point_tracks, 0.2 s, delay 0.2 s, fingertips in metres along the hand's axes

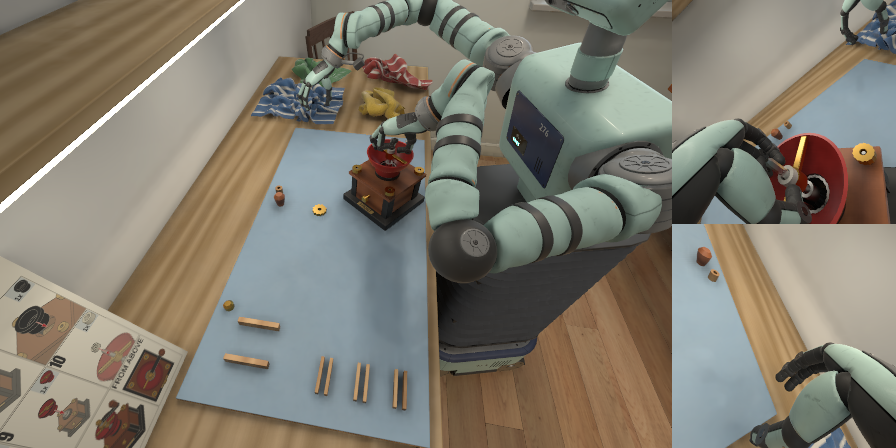R -54 -345 937, 0 65 76, -94 26 -23, 48, tips 13 9 105, 20 70 106, 5 70 105. L 117 -155 710, -6 55 83, 99 11 0, 15, tips 14 -20 90, 14 -58 92, 5 -37 58. Camera 594, 0 -66 -76
0: (314.3, 60.0, 0.846)
1: (327.5, 101.0, 0.945)
2: (304.9, 105.2, 0.929)
3 thumb: (0.013, 0.009, 0.105)
4 index: (0.020, 0.070, 0.106)
5 middle: (0.005, 0.070, 0.105)
10: (401.4, 104.8, 0.610)
11: (396.7, 152.5, 0.710)
12: (380.8, 150.8, 0.710)
13 thumb: (0.014, -0.020, 0.090)
14 index: (0.014, -0.058, 0.092)
15 middle: (0.005, -0.037, 0.058)

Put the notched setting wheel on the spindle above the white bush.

0: (314.2, 60.0, 0.846)
1: (327.4, 101.0, 0.945)
2: (304.8, 105.2, 0.929)
10: (404.3, 84.0, 0.580)
11: (399.0, 136.9, 0.680)
12: (382.5, 135.2, 0.680)
15 middle: (0.005, -0.036, 0.062)
